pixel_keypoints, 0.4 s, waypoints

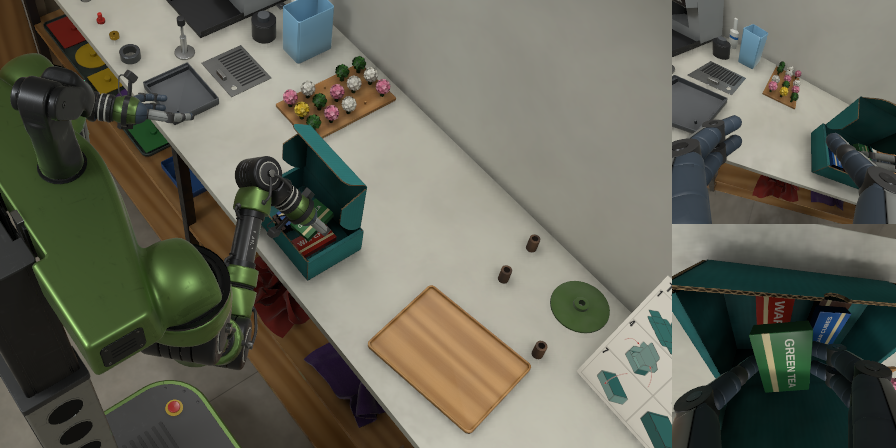R -58 -10 1953, 21 21 95, -74 -60 30, 51, tips 0 -34 145, 12 34 146, -12 34 147. L -366 -257 1946, 72 -9 68, 67 37 -65, 92, tips 0 55 145, 12 -54 147, -12 -54 146. Base. Camera 1679, 5 -58 -81

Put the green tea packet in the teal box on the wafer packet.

R465484525484520523468497522t500508499i500492499m500493499 L290329500352340498323318501t500500500i500500500m500500500 B500500500
